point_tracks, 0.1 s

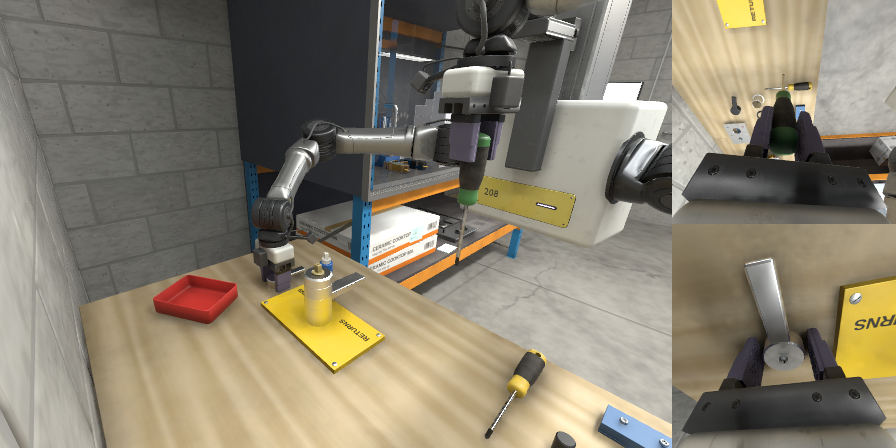R -149 139 787, -2 93 36, 66 28 -70, 54. L 193 -103 446, 0 94 35, 90 -16 42, 28. Base. Camera 426, 2 -93 -36
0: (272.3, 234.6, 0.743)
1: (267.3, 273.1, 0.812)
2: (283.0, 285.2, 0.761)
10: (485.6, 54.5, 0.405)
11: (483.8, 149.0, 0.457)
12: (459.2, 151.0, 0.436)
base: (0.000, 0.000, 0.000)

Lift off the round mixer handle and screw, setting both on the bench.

0: (272.5, 234.6, 0.743)
1: (266.5, 272.5, 0.815)
2: (284.0, 286.0, 0.758)
10: (485.5, 54.1, 0.405)
11: (476.7, 149.2, 0.451)
12: (466.5, 150.0, 0.442)
